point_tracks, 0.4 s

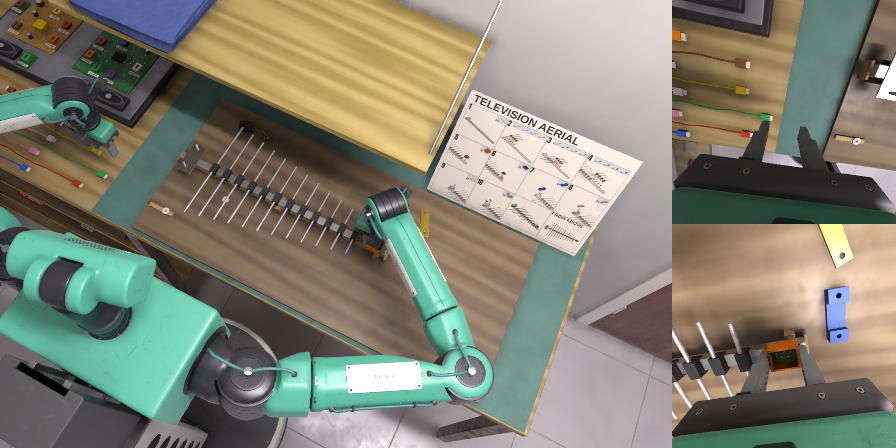R 98 49 1374, -5 41 91, 89 43 -14, 39. L -575 -190 1387, -3 39 92, 89 42 -15, 40. Base. Camera 1343, 4 -40 -92
0: (380.8, 223.3, 1.264)
1: (363.9, 237.8, 1.378)
2: (385.4, 248.2, 1.370)
10: (86.1, 120.1, 1.276)
11: (114.4, 151.8, 1.382)
12: (94.3, 142.1, 1.391)
base: (0.000, 0.000, 0.000)

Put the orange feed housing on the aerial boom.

0: (381.0, 222.7, 1.261)
1: (366.0, 238.0, 1.375)
2: (383.9, 246.6, 1.368)
10: (85.7, 120.2, 1.275)
11: (114.0, 152.0, 1.382)
12: (93.9, 142.2, 1.390)
